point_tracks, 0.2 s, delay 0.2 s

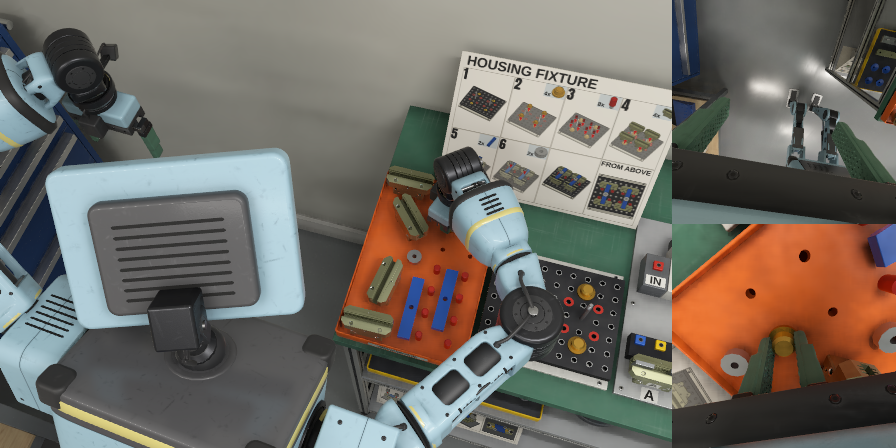R 236 -4 1392, 8 44 89, -60 73 -31, 23. L -361 -141 1152, 8 45 89, 93 28 -22, 110. Base. Camera 1294, -8 -45 -89
0: (453.3, 192.9, 1.284)
1: (454.4, 213.4, 1.398)
2: (443.1, 228.6, 1.385)
10: (96.8, 97.7, 1.045)
11: (157.7, 150.2, 1.137)
12: (92.2, 131.3, 1.166)
base: (0.000, 0.000, 0.000)

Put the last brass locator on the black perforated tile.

0: (454.8, 186.0, 1.260)
1: (452.8, 211.5, 1.370)
2: (447.4, 218.6, 1.364)
10: (96.7, 97.8, 1.045)
11: (157.7, 150.2, 1.137)
12: (92.2, 131.4, 1.166)
